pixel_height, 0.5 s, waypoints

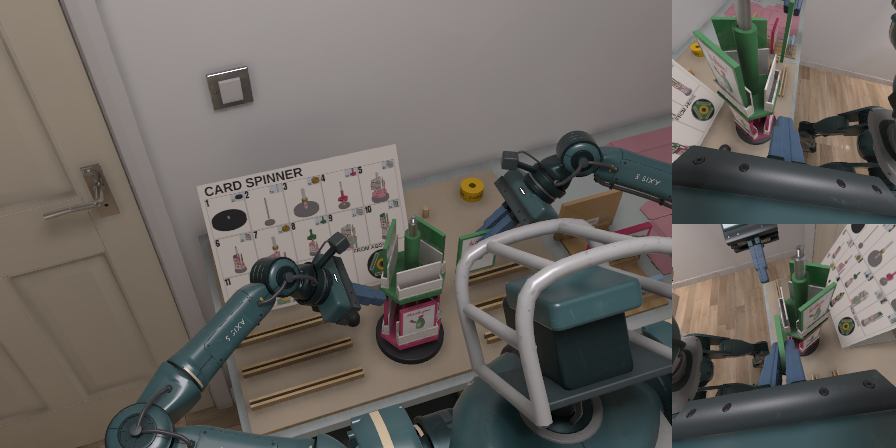R 202 881 788, -68 71 -19, -28 -1 96, 7. L 13 936 708, 75 61 24, 29 2 -96, 0. Base. Camera 1202, -4 73 69, 100 6 0

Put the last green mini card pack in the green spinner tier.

R439245330499499501501 L376296267 B500500500
